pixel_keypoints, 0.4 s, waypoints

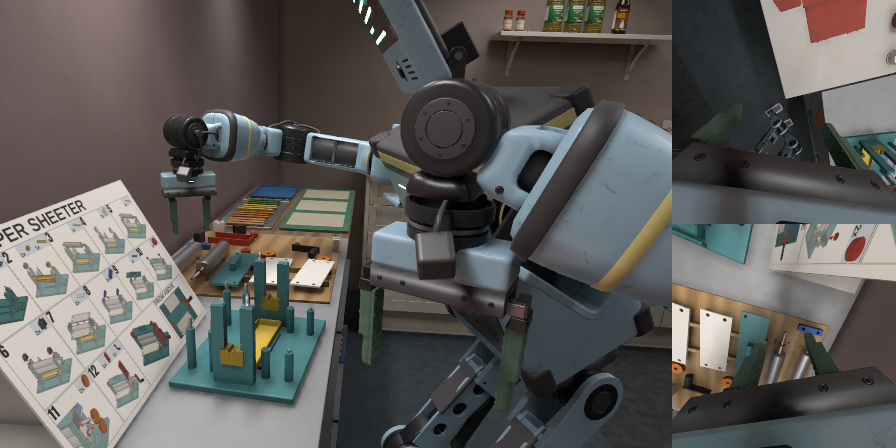R -324 6 1052, -3 96 27, -91 9 -41, 55. L 85 127 412, -3 96 27, -85 -17 49, 110. Base. Camera 471, 3 -96 -27

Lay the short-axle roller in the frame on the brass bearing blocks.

R345444623363513608334514633 L608519500 B500500500
